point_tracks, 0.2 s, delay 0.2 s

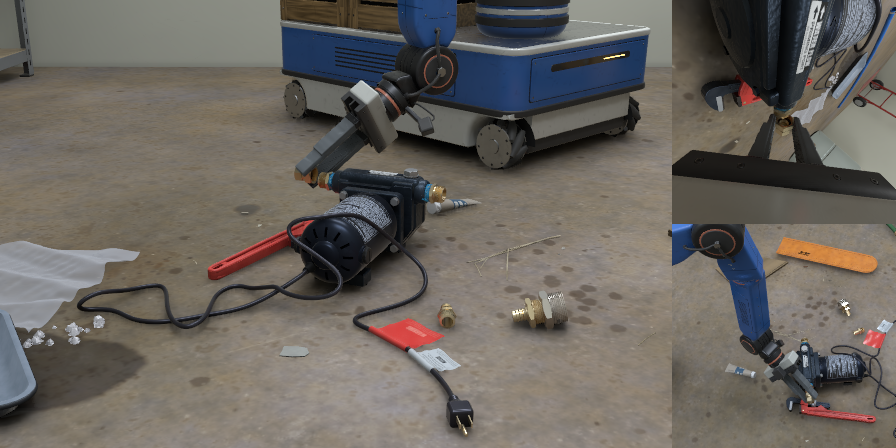R -46 -86 1429, -74 67 -9, -32 -46 -83, 30. Camera 511, -1 -94 -33
0: (360.1, 125.3, 1.439)
1: (313.1, 179.6, 1.449)
2: (302.9, 164.6, 1.408)

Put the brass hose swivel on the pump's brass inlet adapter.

0: (360.7, 129.7, 1.442)
1: (310.9, 179.7, 1.439)
2: (306.9, 173.8, 1.422)
